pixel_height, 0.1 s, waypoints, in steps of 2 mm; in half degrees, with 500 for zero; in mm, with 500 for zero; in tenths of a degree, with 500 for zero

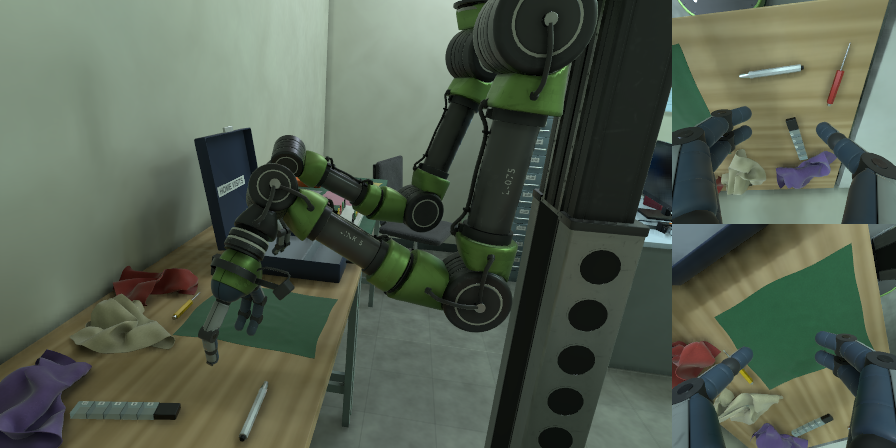R -157 375 961, 0 100 0, 85 0 -53, 67, tips 0 -43 142, 12 41 143, -12 41 143. L -146 378 562, -14 99 5, -35 0 -94, 70, tips 0 45 144, 12 -43 145, -12 -43 145. Base. Camera 1356, 1 31 95, 100 -5 0

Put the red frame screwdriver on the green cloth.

R255247487499495500487t500509489i500491489m500491489 L225346486499499498489t500492490i500508490m500508490 B500500500
